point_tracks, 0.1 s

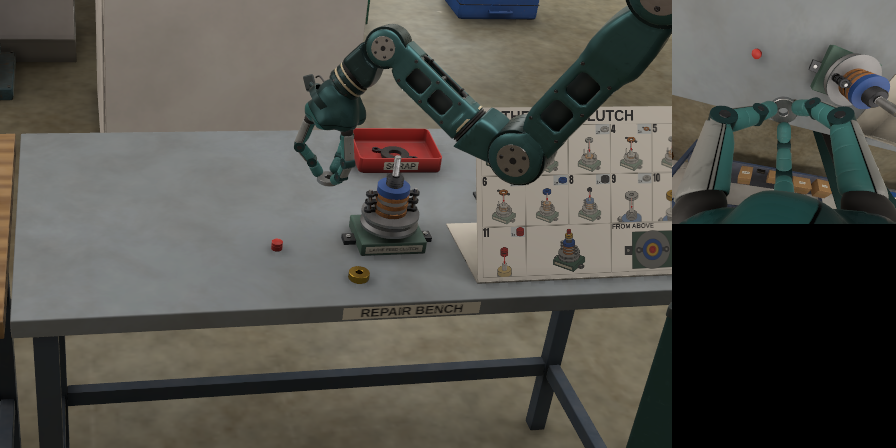R -11 -90 1870, -10 84 53, 100 9 5, 23, tips 0 -18 150, 17 10 152, -19 11 152. Base. Camera 1087, 9 -84 -53
0: (335.4, 104.7, 1.806)
1: (315.5, 168.0, 1.869)
2: (341.0, 170.3, 1.871)
3: (0.000, -0.018, 0.150)
4: (0.017, 0.010, 0.152)
5: (-0.019, 0.011, 0.152)
base: (0.000, 0.000, 0.000)

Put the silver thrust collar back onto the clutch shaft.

0: (354.7, 85.7, 1.808)
1: (339.2, 149.8, 1.872)
2: (355.9, 151.9, 1.872)
3: (0.000, 0.001, 0.139)
4: (-0.011, -0.006, 0.132)
5: (0.009, -0.005, 0.132)
